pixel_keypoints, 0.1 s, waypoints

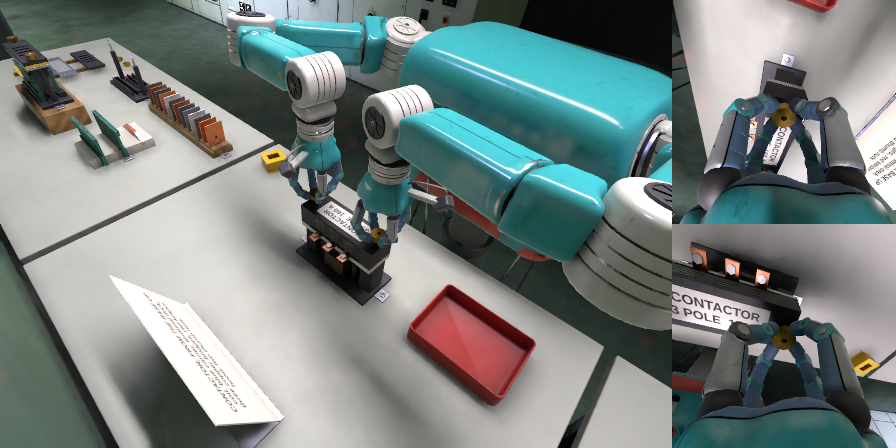R -37 -61 681, -3 70 71, -30 -69 66, 21, tips 0 -17 123, 17 0 123, 0 17 123, -17 0 122. L 72 17 609, -3 72 70, 27 68 -69, 20, tips 0 16 122, 16 0 122, 0 -17 122, -17 0 122. Base. Camera 588, 3 -71 -70

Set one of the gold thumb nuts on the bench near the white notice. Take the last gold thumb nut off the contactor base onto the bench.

R476345475479440485476427472t500509496i486500494m500486494r512500494 L551412461545510474538494459t500488493i481500490m500519490r518500491 B500500500
